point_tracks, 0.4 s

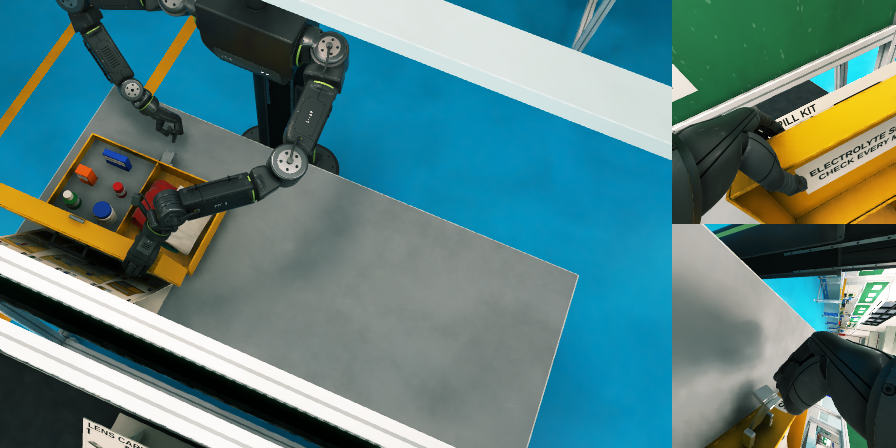R -503 -260 2053, 6 90 42, 94 -20 29, 0, tips 18 37 68, 15 40 104, 5 36 63, -8 34 56, -19 32 51. L -499 75 1645, -40 20 90, 40 -84 36, 58, tips 12 -3 104, 17 -75 106, 3 -75 105, -10 -75 102, -24 -77 91. Base. Camera 1894, 6 -37 -93
0: (165.7, 100.8, 2.002)
1: (169.0, 139.4, 2.051)
2: (175.5, 138.4, 2.056)
3: (0.018, 0.037, 0.068)
4: (0.015, 0.040, 0.104)
5: (0.005, 0.036, 0.063)
6: (-0.008, 0.034, 0.056)
7: (-0.019, 0.032, 0.051)
10: (139.7, 245.2, 1.537)
11: (141.2, 239.9, 1.659)
12: (125.0, 267.1, 1.630)
13: (0.012, -0.003, 0.104)
14: (0.017, -0.075, 0.106)
15: (0.003, -0.075, 0.105)
16: (-0.010, -0.075, 0.102)
17: (-0.024, -0.077, 0.091)
base: (0.000, 0.000, 0.000)

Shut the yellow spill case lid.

0: (165.7, 100.7, 2.003)
1: (169.0, 139.4, 2.051)
2: (175.5, 138.3, 2.056)
4: (0.014, 0.040, 0.104)
5: (0.006, 0.037, 0.062)
7: (-0.018, 0.032, 0.051)
10: (146.0, 233.0, 1.545)
11: (145.5, 231.5, 1.666)
12: (129.4, 257.6, 1.633)
13: (0.012, -0.004, 0.104)
15: (0.004, -0.074, 0.105)
16: (-0.010, -0.076, 0.103)
17: (-0.023, -0.074, 0.092)
